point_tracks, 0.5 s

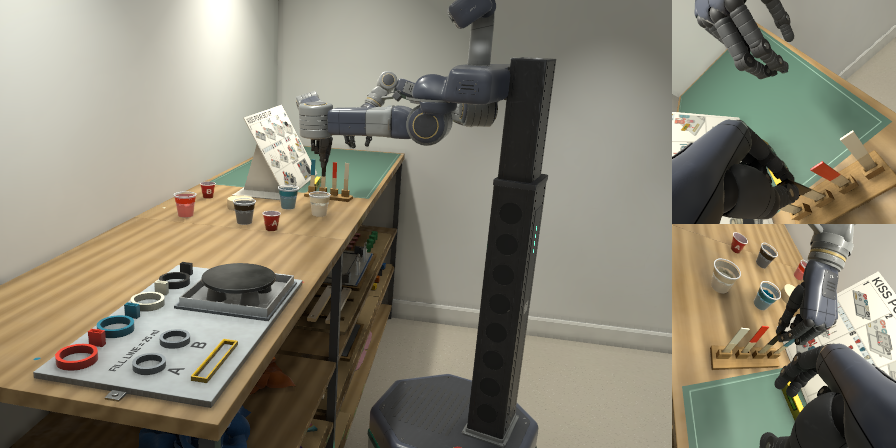R 82 -282 2195, -4 96 29, -84 12 -53, 46, tips 15 16 124, 24 77 125, 6 77 125, -10 40 66, -21 39 59. L -41 -204 2111, -3 96 29, -32 27 -91, 0, tips 15 -41 125, 16 -56 126, 6 -43 74, -10 -40 66, -22 -39 60. Base. Camera 538, 4 -96 -29
0: (360.5, 107.7, 2.161)
1: (366.3, 141.9, 2.212)
2: (350.8, 142.8, 2.178)
3: (0.015, 0.016, 0.124)
4: (0.024, 0.077, 0.125)
5: (0.006, 0.077, 0.125)
6: (-0.010, 0.040, 0.066)
7: (-0.021, 0.039, 0.059)
10: (323.8, 126.5, 2.076)
11: (321.8, 162.8, 2.102)
12: (323.8, 161.7, 2.120)
13: (0.015, -0.041, 0.125)
14: (0.016, -0.056, 0.126)
15: (0.006, -0.043, 0.074)
16: (-0.010, -0.040, 0.066)
17: (-0.022, -0.039, 0.060)
base: (0.000, 0.000, 0.000)

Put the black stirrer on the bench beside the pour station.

0: (360.4, 107.7, 2.161)
1: (366.3, 141.9, 2.212)
2: (350.7, 142.9, 2.178)
7: (-0.022, 0.039, 0.060)
10: (323.9, 121.2, 2.070)
11: (321.8, 157.6, 2.096)
12: (323.9, 156.6, 2.115)
13: (0.016, -0.048, 0.123)
14: (0.017, -0.051, 0.124)
15: (0.006, -0.044, 0.069)
16: (-0.010, -0.040, 0.061)
17: (-0.021, -0.040, 0.056)
